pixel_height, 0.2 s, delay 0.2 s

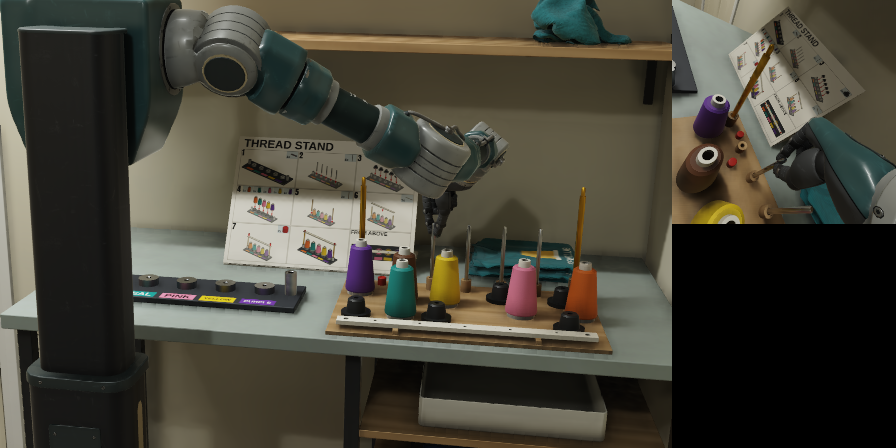R 207 465 1722, -5 100 7, -48 -9 87, 0, tips 15 36 124, 17 54 126, 6 44 64, -9 41 58, -21 41 52. Base. Camera 602, 1 26 97, 100 -2 0

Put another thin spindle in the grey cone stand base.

R433223147t502513496i501488495m500501498r499501499l500501499 B500500500
